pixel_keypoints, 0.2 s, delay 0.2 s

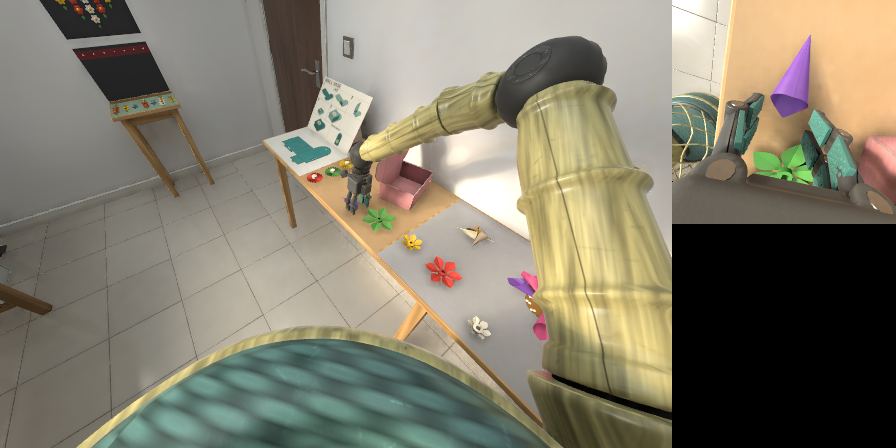R 89 -79 929, 0 66 75, 80 -45 40, 61. Base. Camera 1449, 0 -67 -75

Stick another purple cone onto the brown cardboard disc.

R523439506513478506527466505 B500500500
